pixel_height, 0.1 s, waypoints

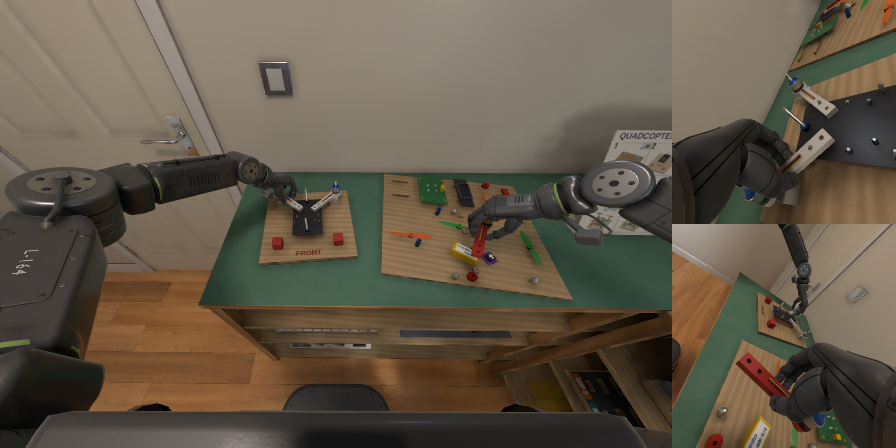R 322 391 298, -3 100 2, -87 -3 50, 14, tips 13 27 104, 19 54 105, 6 53 104, -8 36 47, -18 35 43. L -157 501 528, -1 100 5, -66 4 -75, 14, tips 12 -26 104, 19 -53 105, 5 -53 105, -8 -36 47, -18 -35 43. Base. Head 0 50. Camera 564, 0 77 64, 100 0 0

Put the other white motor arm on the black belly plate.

R482233174500500500486t501510497i500495498m499495498r500499500l500500500 L286198061500499500486t502489497i500505498m499506498r500502501l501501500 B500500500 E498500
